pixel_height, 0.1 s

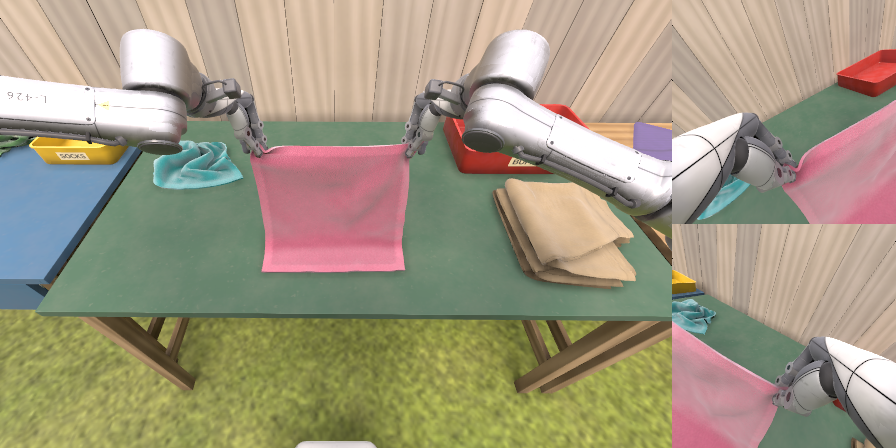R 146 369 519, -25 97 0, -9 -3 100, 0, tips 17 42 135, 26 53 135, 6 54 136, -11 52 132. L -154 369 522, 25 97 0, -11 3 -99, 0, tips 17 -42 135, 25 -54 136, 9 -55 137, -11 -51 132. Base. Head 0 49. Camera 634, 0 76 66, 100 0 0

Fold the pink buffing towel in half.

R406147248499500500500t505534483i493481490m500489494r500500500 L261146248498500500500t505465483i495519491m496513493 B500500500
